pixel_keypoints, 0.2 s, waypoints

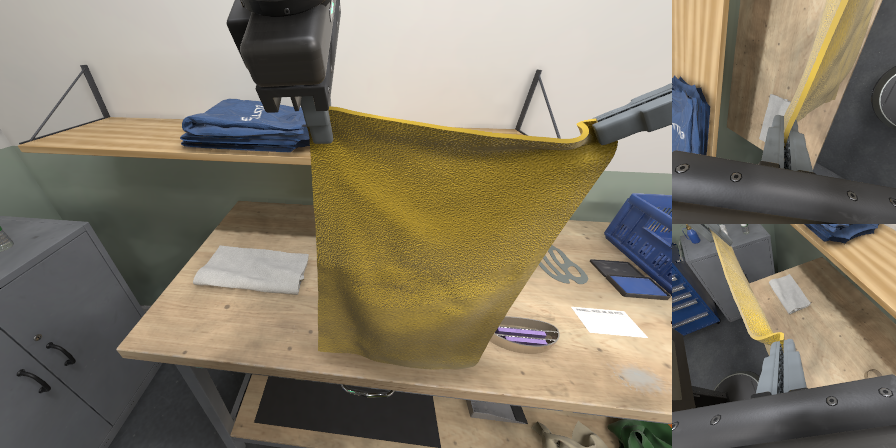R 254 -90 251, -68 28 68, 42 -62 66, 3. L -14 -100 281, 12 41 91, -8 91 -40, 3. Base. Head 6 34. Camera 732, 0 -82 -57

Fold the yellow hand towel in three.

R929202460782363480777351469 L451148462483368480486347474 B499500500 E499500
